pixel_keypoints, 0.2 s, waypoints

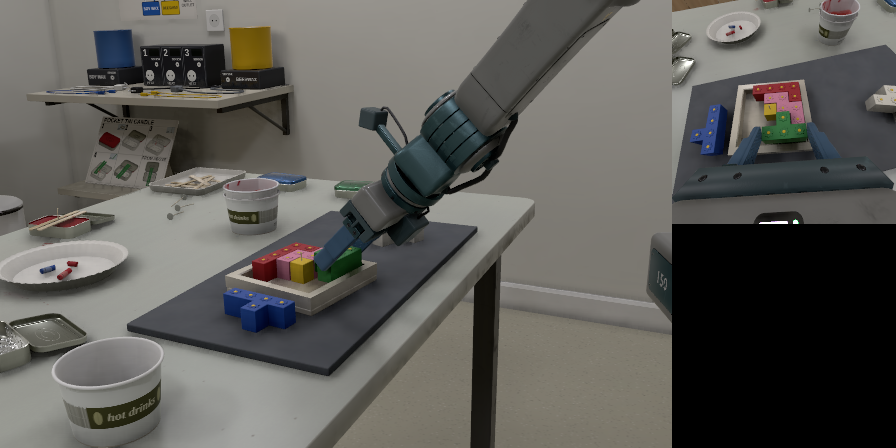R 10 32 871, -55 57 61, 60 -25 76, 64. Camera 344, -3 -96 -29

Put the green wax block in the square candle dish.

R566458502488558505525531499
